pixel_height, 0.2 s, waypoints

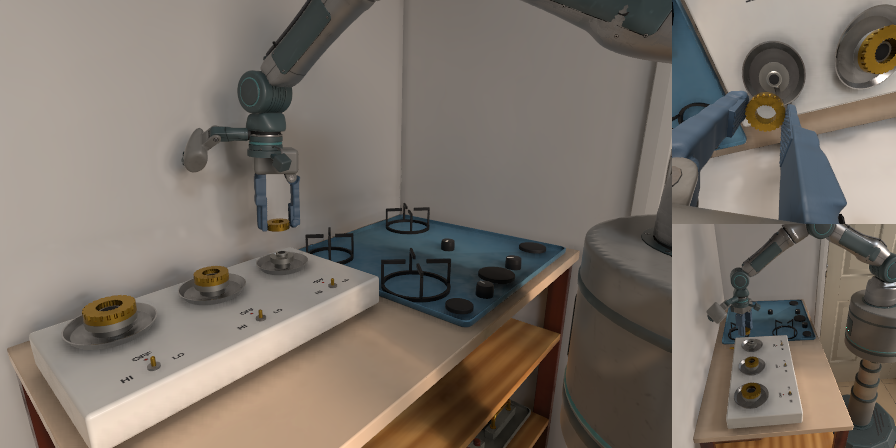R -143 240 825, -6 100 -1, -96 -6 -27, 44. Base. Camera 387, -1 28 96, 100 3 0

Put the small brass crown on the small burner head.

R268231136497500500494 B500500500
